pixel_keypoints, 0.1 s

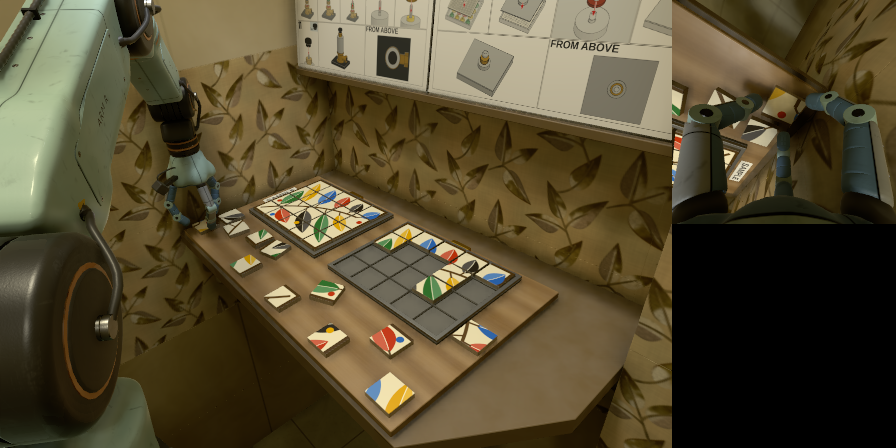R -282 -15 961, 8 85 53, -63 -36 68, 57, tips 0 -36 146, 32 18 146, -32 18 146. Base. Camera 1294, -9 -85 -51

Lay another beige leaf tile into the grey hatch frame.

R354417507376503507361484506t500500500i500500500m501499500 B500500500
